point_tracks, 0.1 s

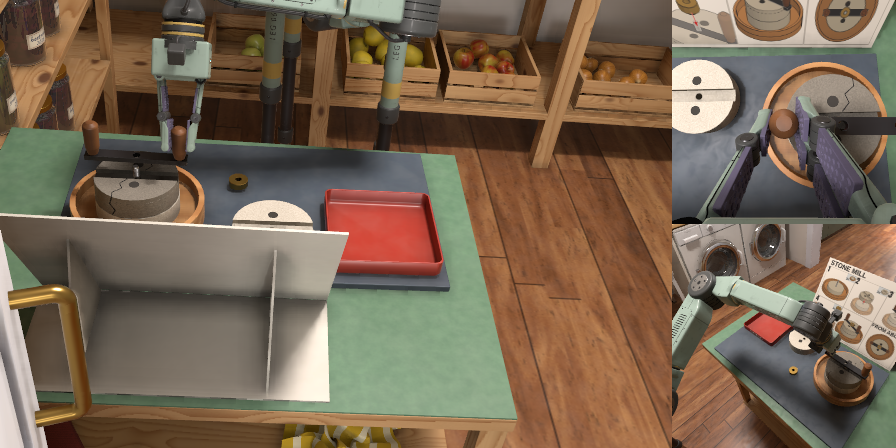R -240 -130 1255, -7 98 16, -100 -6 -8, 22. Camera 886, 10 -76 -64
0: (181.0, 58.3, 1.235)
1: (191.8, 139.1, 1.256)
2: (164.3, 137.3, 1.253)

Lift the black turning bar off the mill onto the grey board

0: (190.2, 39.9, 1.259)
1: (193.0, 119.3, 1.279)
2: (174.1, 117.1, 1.278)
